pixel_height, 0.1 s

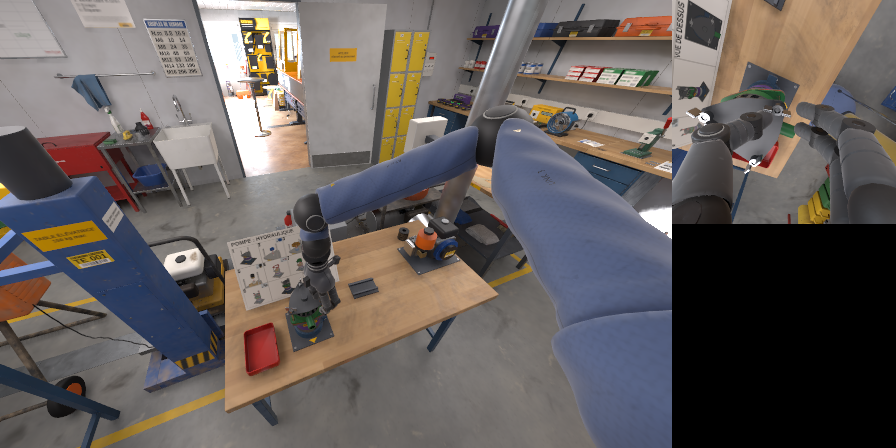R -52 668 414, 1 100 0, 66 0 -75, 29, tips 0 -26 177, 15 25 178, -15 25 178. Base. Camera 882, 0 63 77, 100 0 0

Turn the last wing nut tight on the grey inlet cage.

R325296214500500500503t500498501i500500500m500500500 B500500500
